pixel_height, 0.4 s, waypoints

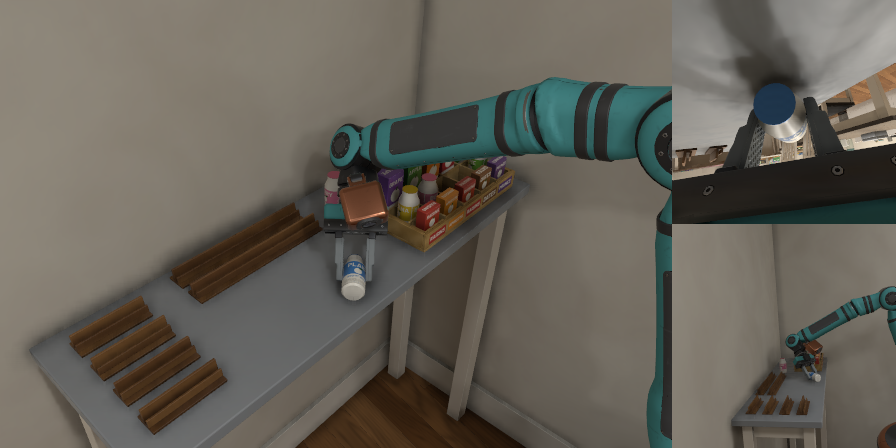R 34 664 779, -4 71 -70, 100 -1 -6, 39. Camera 685, 0 58 81, 100 0 0

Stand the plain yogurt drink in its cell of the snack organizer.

R352262049509500502497
